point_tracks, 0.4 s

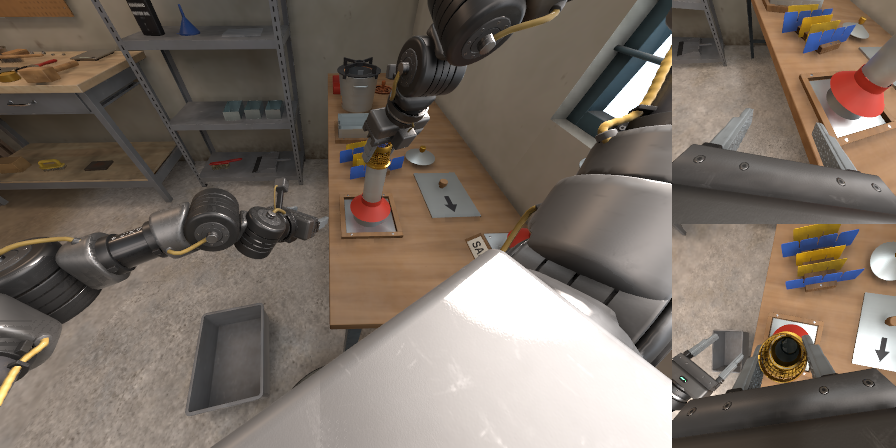R 97 -164 516, -18 29 94, 91 -32 27, 50. L -73 -23 603, 32 -19 93, 92 30 -25, 83. Base. Camera 503, 0 -64 -77
0: (400.5, 113.0, 0.403)
1: (363.7, 155.6, 0.507)
2: (389.7, 148.4, 0.526)
10: (284.4, 222.8, 0.491)
11: (325.3, 220.3, 0.590)
12: (291.2, 209.0, 0.616)
base: (0.000, 0.000, 0.000)

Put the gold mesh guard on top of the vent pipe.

0: (400.4, 113.0, 0.404)
1: (361.0, 156.3, 0.505)
2: (392.1, 147.7, 0.528)
10: (284.5, 222.7, 0.491)
11: (325.4, 220.3, 0.590)
12: (291.3, 208.9, 0.616)
